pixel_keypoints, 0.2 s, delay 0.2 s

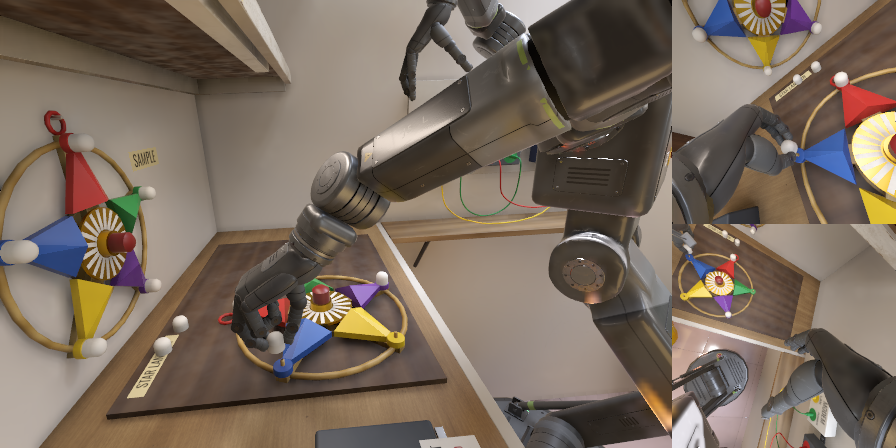R 213 -299 681, 44 87 21, -87 35 35, 96, tips 15 -12 123, 21 106 124, 4 106 125, -13 107 122, -28 104 102. L -81 150 437, 4 95 32, 99 -6 8, 16, tips 16 -31 125, 24 -62 125, 6 -62 125, -10 -42 56, -22 -42 51. Base. Camera 1211, -4 -95 -31

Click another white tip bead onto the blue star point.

R579199500 L434557508452676506436679508t500487496i499505499m500508497r500500500l501501501 B500500500
